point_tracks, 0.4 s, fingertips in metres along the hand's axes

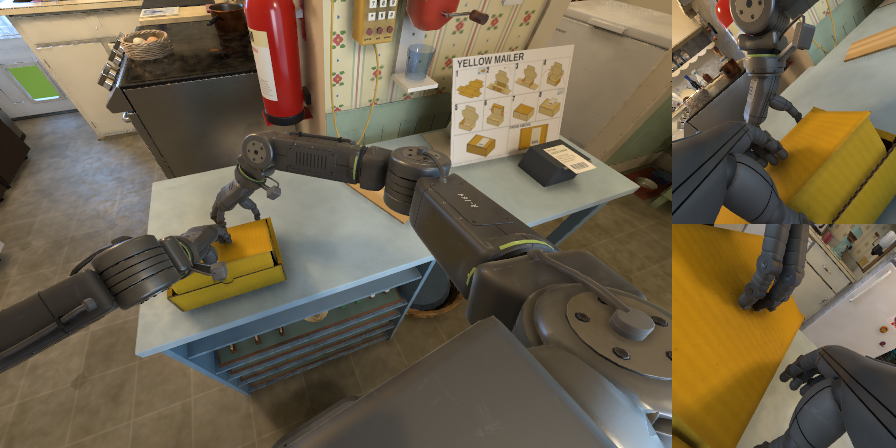R -229 -6 637, -2 61 79, -94 26 -22, 65, tips 12 1 104, 19 78 106, 3 78 105, -11 79 102, -23 79 90. L -220 64 521, 9 52 85, 11 84 -53, 65, tips 12 -1 106, 18 -76 105, 3 -80 105, -10 -85 103, -23 -75 92. Base. Head -28 50. Camera 1345, 1 -63 -78
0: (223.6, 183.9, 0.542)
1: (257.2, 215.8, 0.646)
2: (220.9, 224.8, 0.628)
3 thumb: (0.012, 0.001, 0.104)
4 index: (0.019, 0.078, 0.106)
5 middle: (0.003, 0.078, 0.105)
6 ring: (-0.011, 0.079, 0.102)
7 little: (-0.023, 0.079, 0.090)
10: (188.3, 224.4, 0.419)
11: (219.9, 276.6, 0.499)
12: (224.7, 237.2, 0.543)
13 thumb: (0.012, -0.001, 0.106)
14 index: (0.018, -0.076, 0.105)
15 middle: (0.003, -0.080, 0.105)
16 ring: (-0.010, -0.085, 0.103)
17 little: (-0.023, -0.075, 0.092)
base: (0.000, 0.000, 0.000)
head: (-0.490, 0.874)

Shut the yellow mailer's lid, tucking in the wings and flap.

0: (233.9, 167.9, 0.528)
1: (261.9, 205.5, 0.630)
2: (230.0, 210.1, 0.615)
3 thumb: (0.012, 0.008, 0.104)
4 index: (0.018, 0.070, 0.105)
5 middle: (0.003, 0.073, 0.105)
6 ring: (-0.011, 0.073, 0.102)
7 little: (-0.023, 0.071, 0.092)
10: (195.6, 233.7, 0.432)
11: (223.7, 286.1, 0.503)
12: (229.0, 254.9, 0.547)
13 thumb: (0.013, -0.009, 0.106)
14 index: (0.018, -0.069, 0.105)
15 middle: (0.003, -0.073, 0.105)
16 ring: (-0.010, -0.085, 0.102)
